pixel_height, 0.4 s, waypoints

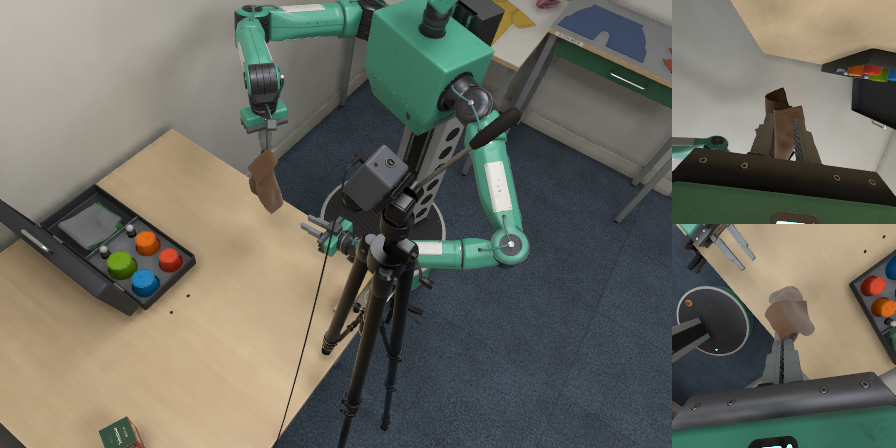R -81 1017 975, 4 100 -5, -89 1 -46, 2. L 49 1233 880, -81 18 56, -57 0 -82, 25. Base. Camera 1418, 9 81 58, 99 -11 0

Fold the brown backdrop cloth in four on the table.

R264144402499478501499 L307222184502501502500 B500500500
